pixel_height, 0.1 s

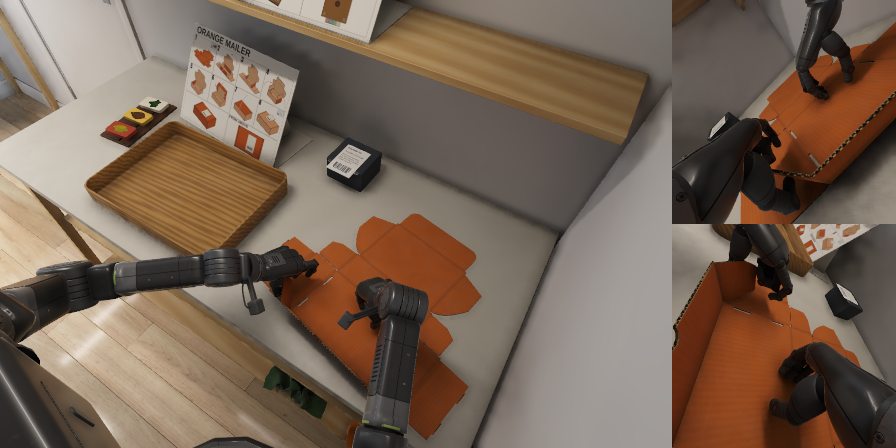R 81 875 432, 3 100 -7, -33 7 94, 38, tips 15 21 124, 21 74 126, 4 73 126, -12 73 122, -28 75 109. L -83 868 510, 21 97 12, -84 24 -49, 30, tips 16 -16 107, 16 -77 107, 6 -44 75, -10 -40 66, -21 -39 60. Base. Camera 894, 1 78 62, 100 -1 0

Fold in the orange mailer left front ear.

R367320001495500499504t500500500i502506501m499499500r500499500l500499500 L309284032500521500499t500499500i500500500m500500500r500500500l500500500 B500500500
